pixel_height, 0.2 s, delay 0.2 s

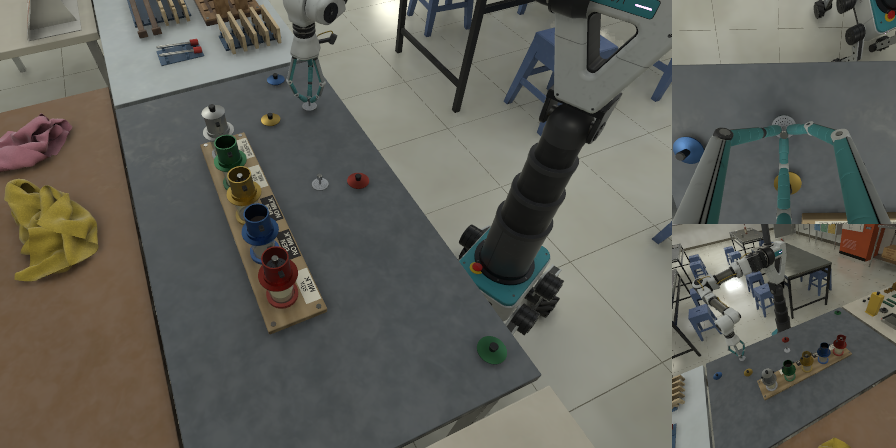R -94 817 1134, 0 100 0, -13 0 -99, 9, tips 0 -11 198, 10 5 198, -9 5 198. Base. Camera 860, -1 78 62, 100 2 0

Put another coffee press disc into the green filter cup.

R291093109500500500491t500504499i496497498m505497498 B500500500
